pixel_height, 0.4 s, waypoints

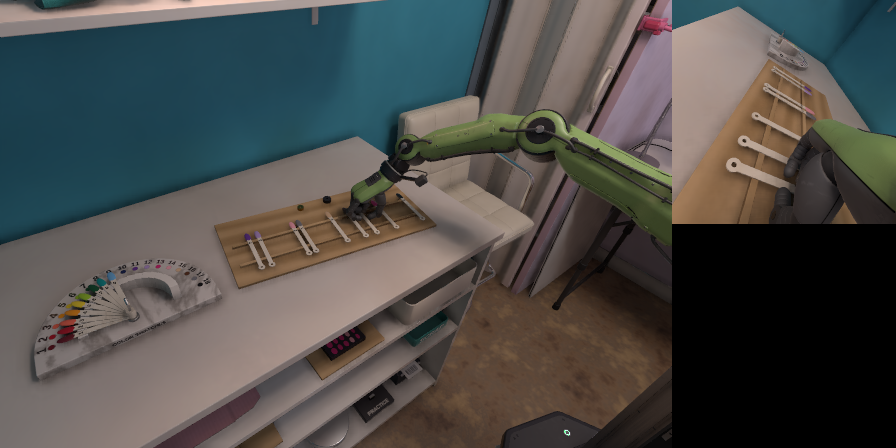R 104 650 805, -3 100 0, -97 -3 -25, 6, tips 17 32 107, 18 62 107, 7 44 74, -10 40 66. Base. Camera 659, 3 64 77, 100 -4 0

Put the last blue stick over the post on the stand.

R363219008500500500496t500504500i500496500m500500500r500500500 B500500500
